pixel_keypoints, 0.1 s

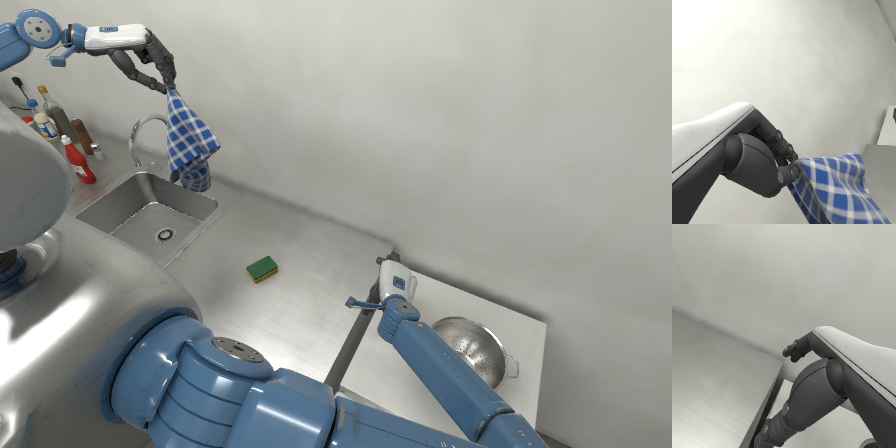R 118 184 1127, -21 31 93, 36 -86 37, 136, tips 21 -16 175, 34 148 177, 9 149 178, -14 57 94, -30 56 85. L -451 -382 1008, 43 47 77, -81 58 10, 1, tips 24 -46 177, 35 -69 178, 11 -67 177, -15 -61 80, -31 -60 72. Camera 1149, 3 -69 -72

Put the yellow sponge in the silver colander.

R535571525515619520531550523t500500500i500501500m499500500r500500501l501500500 L294231500330290499334284500t500465488i494515493m496513492r500500500l501501500
